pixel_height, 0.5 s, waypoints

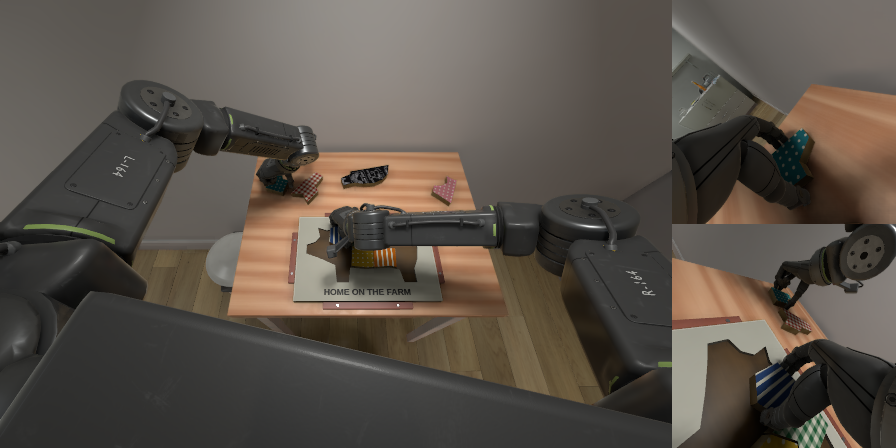R 13 603 317, -1 100 0, -40 0 92, 51, tips 13 6 104, 20 70 105, 5 69 105, -8 36 47, -18 35 43. L -167 612 492, 0 100 0, 96 0 -27, 62, tips 13 -2 105, 20 -75 105, 5 -76 105, -8 -33 55, -18 -33 50. Base. Head 12 60. Camera 631, 0 87 50, 100 0 0

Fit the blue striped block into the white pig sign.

R340233029500500500514t500491500i500510500m500511500r500498502l500499503 L277181020500500500485t500493500i500509500m500509500r500500500l500499499 B500501500
